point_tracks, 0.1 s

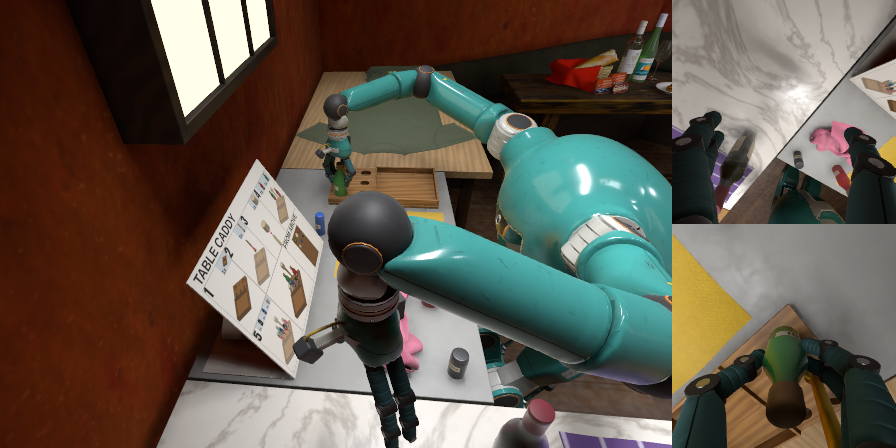R 14 -140 1227, 6 80 60, -70 -40 60, 36, tips 0 -27 145, 12 25 146, -12 27 147. L 39 192 478, 4 79 62, -44 -54 72, 126, tips 0 75 145, 12 -74 147, -12 -74 147. Base. Camera 711, -4 -79 -61
0: (337.4, 143.9, 1.155)
1: (345.6, 181.7, 1.210)
2: (333.3, 175.9, 1.243)
3: (0.000, -0.027, 0.145)
4: (0.012, 0.025, 0.146)
5: (-0.012, 0.027, 0.147)
10: (367.2, 316.4, 0.404)
11: (339.7, 334.2, 0.530)
12: (399.6, 433.3, 0.426)
13: (0.000, 0.075, 0.145)
14: (0.012, -0.074, 0.147)
15: (-0.012, -0.074, 0.147)
base: (0.000, 0.000, 0.000)

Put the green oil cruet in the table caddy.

0: (337.4, 144.5, 1.156)
1: (343.9, 181.5, 1.216)
2: (334.9, 177.2, 1.240)
3: (0.000, -0.014, 0.142)
4: (0.012, 0.015, 0.144)
5: (-0.012, 0.016, 0.144)
10: (367.3, 316.5, 0.404)
11: (339.7, 334.3, 0.530)
12: (399.7, 433.4, 0.426)
